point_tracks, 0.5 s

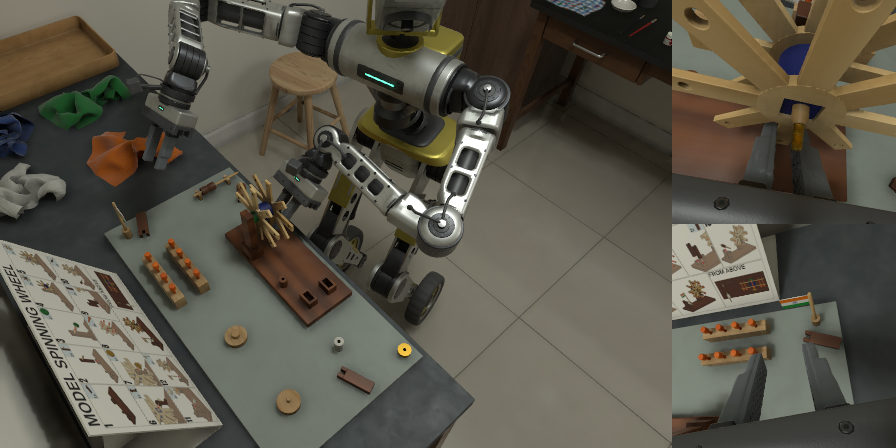R -371 -132 1051, -40 88 25, -73 -47 50, 34. L -131 -7 1107, -58 79 21, -64 -60 48, 15. Base. Camera 938, 2 -64 -77
0: (172.5, 103.2, 1.020)
1: (161.4, 163.9, 1.037)
2: (146.8, 153.1, 1.064)
10: (306.0, 175.0, 1.082)
11: (269.6, 215.0, 1.115)
12: (279.0, 224.7, 1.099)
base: (0.000, 0.000, 0.000)

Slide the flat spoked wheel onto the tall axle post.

10: (304.7, 175.8, 1.081)
11: (270.2, 217.8, 1.110)
12: (275.6, 223.4, 1.101)
